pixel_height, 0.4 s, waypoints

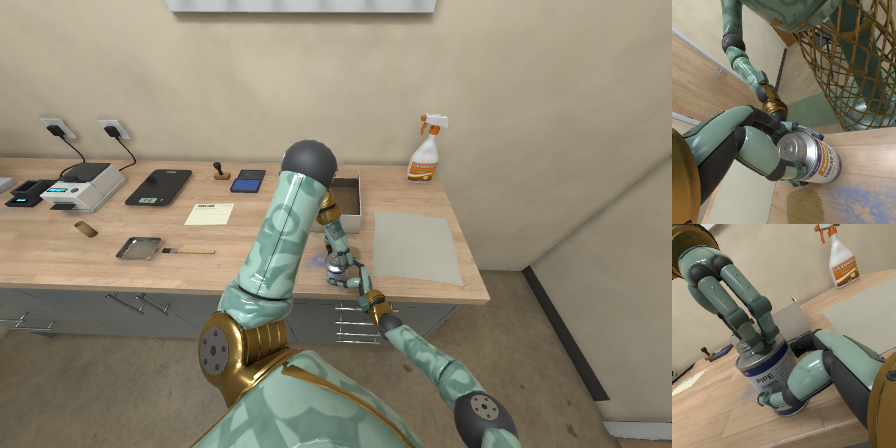R 6 560 311, -87 26 41, 43 0 90, 58, tips 13 5 105, 17 75 105, 4 75 105. L 2 504 311, 0 100 -1, -59 1 81, 37, tips 14 -12 104, 18 -62 105, 4 -62 105. Camera 602, 0 76 65, 100 0 0

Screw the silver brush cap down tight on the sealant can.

R337269042500500500485t503542490i500470495m501484498 L336257099501508500506t500504500i500496500m500496500
